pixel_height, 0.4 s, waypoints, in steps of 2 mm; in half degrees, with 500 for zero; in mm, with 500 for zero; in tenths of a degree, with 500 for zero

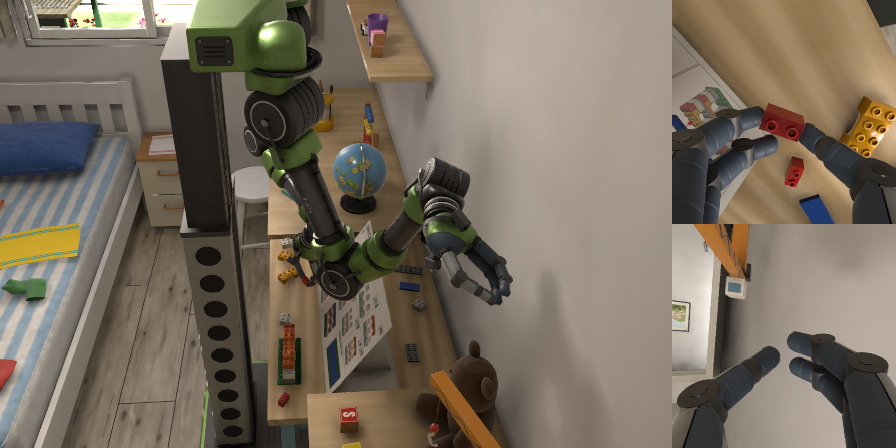R 252 627 657, 49 30 -82, 81 20 55, 6, tips 0 -12 146, 12 11 147, -12 11 147. L -62 1240 1356, 2 100 -3, -78 4 63, 19, tips 0 19 145, 12 -23 147, -12 -11 144. Base. Camera 1305, 1 61 80, 100 -2 0

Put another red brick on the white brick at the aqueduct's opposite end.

R492292339500500500499t500500500i500500500m500500500 L308298028499563501485t500492498i500515495m500499501
